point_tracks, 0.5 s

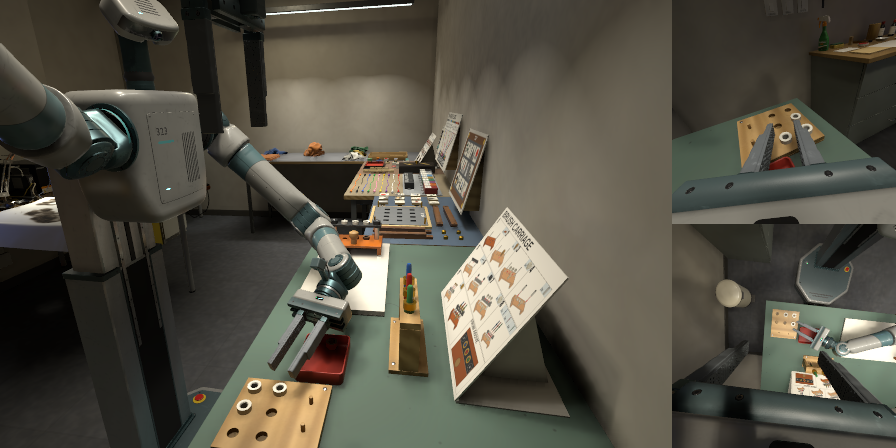R -132 -139 503, 2 95 30, 20 -30 93, 128. L -98 268 708, -45 60 -66, -87 -13 47, 36. Base. Camera 528, -3 -95 -30
0: (227.4, 20.0, 0.466)
1: (208.7, 122.4, 0.434)
2: (258.9, 117.5, 0.572)
10: (314.0, 316.1, 0.787)
11: (271.6, 360.0, 0.721)
12: (295.3, 369.1, 0.694)
base: (0.000, 0.000, 0.000)

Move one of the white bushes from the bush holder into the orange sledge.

0: (227.5, 20.0, 0.467)
1: (208.7, 122.3, 0.434)
2: (258.9, 117.6, 0.572)
10: (310.2, 331.3, 0.780)
11: (267.0, 377.2, 0.713)
12: (290.8, 387.1, 0.687)
